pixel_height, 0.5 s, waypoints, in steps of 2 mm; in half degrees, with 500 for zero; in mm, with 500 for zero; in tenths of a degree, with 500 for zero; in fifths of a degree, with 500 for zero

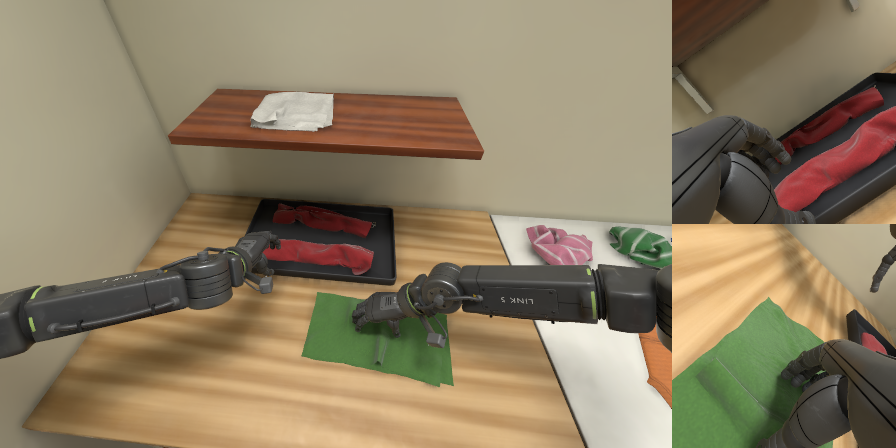R 90 603 281, -1 100 -1, -98 -1 19, 72, tips 13 -3 105, 18 81 106, 4 82 105, -11 82 102, -23 83 88. L -139 499 395, 21 93 31, -10 34 -94, 46, tips 13 -10 104, 18 -69 105, 3 -69 105, -11 -69 102, -23 -71 92. Base. Head 6 45. Camera 1471, 0 70 71, 100 0 0

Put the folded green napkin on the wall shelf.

R377329434500500499492t500503499i500498499m500496500r500497500l501497501 L272258486500500500501t500500500i500500500m500500500r500500500 B500500500 E500501
